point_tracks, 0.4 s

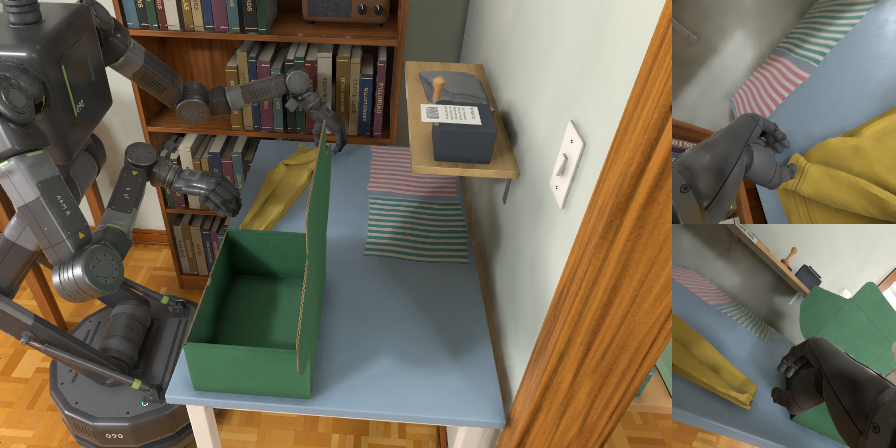R -251 -35 1264, 48 73 48, 86 -30 -40, 25, tips 15 27 124, 21 67 125, 4 67 125, -12 68 122, -28 69 109. L -25 -223 1611, -7 77 63, -96 -23 18, 24, tips 15 -27 124, 21 -67 125, 4 -67 125, -12 -67 121, -27 -68 109. Base. Camera 1623, 1 -78 -62
0: (197.5, 168.3, 1.206)
1: (220.8, 211.1, 1.273)
2: (235.7, 205.2, 1.255)
3: (0.015, 0.027, 0.124)
4: (0.021, 0.067, 0.125)
5: (0.004, 0.067, 0.125)
6: (-0.012, 0.068, 0.122)
7: (-0.028, 0.069, 0.109)
10: (329.1, 112.4, 1.535)
11: (319.7, 147.0, 1.615)
12: (333.9, 150.0, 1.607)
13: (0.015, -0.027, 0.124)
14: (0.021, -0.067, 0.125)
15: (0.004, -0.067, 0.125)
16: (-0.012, -0.067, 0.121)
17: (-0.027, -0.068, 0.109)
base: (0.000, 0.000, 0.000)

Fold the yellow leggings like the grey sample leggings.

0: (197.5, 168.4, 1.206)
1: (220.9, 211.2, 1.273)
2: (235.8, 205.3, 1.255)
4: (0.021, 0.066, 0.125)
6: (-0.012, 0.067, 0.121)
10: (329.0, 116.1, 1.542)
11: (319.6, 150.4, 1.622)
12: (333.7, 153.4, 1.614)
